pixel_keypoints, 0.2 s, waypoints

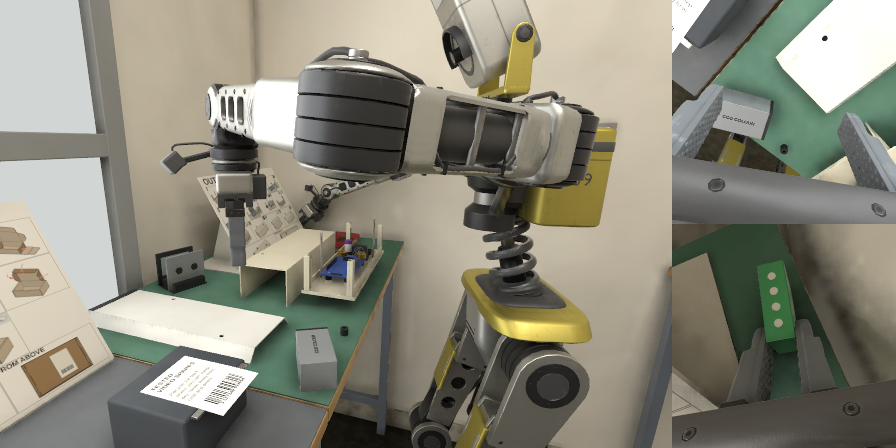R -150 5 1417, -63 61 48, 47 -19 86, 19. L -153 36 552, -2 97 23, -25 -23 94, 92. Base. Camera 368, 2 -97 -23

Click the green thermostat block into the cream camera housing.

R482466489462495494466493486 L400417500404518504403550496 B500500500
